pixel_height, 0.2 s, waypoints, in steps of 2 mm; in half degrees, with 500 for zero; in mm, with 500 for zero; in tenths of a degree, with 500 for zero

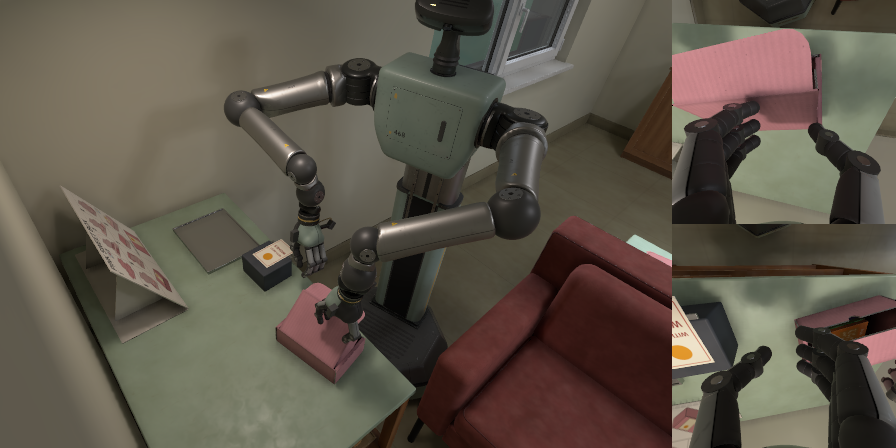R -27 902 846, -3 97 -24, 69 -16 -71, 28, tips 0 -24 145, 23 22 147, 0 22 147, -23 22 146. L 63 893 637, -13 98 12, 62 17 -76, 56, tips 0 38 145, 23 -36 147, 0 -36 147, -23 -35 147. Base. Camera 1824, 4 65 75, 100 -7 0

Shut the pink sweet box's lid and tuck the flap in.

R309266462501507497501t500500500i500500500m500499500r500500500 L328330455502509505501i500499500m500500500r500500500
